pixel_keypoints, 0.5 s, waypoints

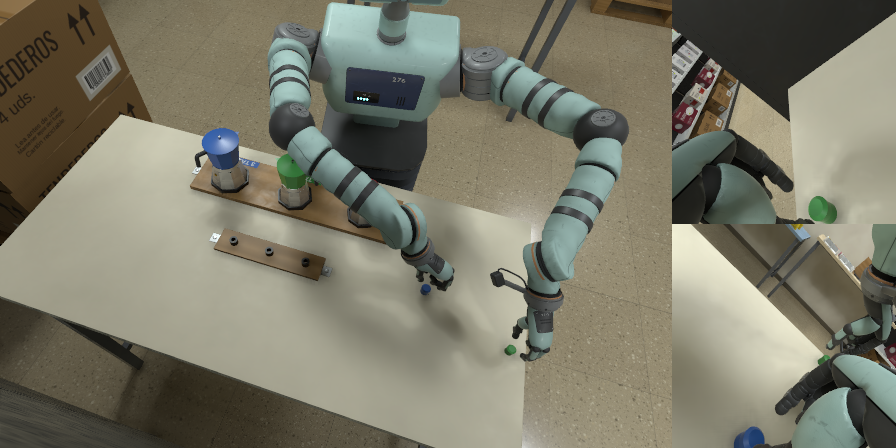R 207 128 867, -5 55 83, 90 38 -20, 18, tips 13 18 104, 13 61 105, 5 37 62. L 372 245 800, -5 55 83, -14 -83 54, 17, tips 13 -19 105, 13 -59 105, 6 -37 62. Base. Camera 821, 4 -55 -83

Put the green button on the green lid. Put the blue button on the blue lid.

R607546500t500499500i500500500m500500500 L710648500676663502685694498t500500500i500500500m500500499 B500500500
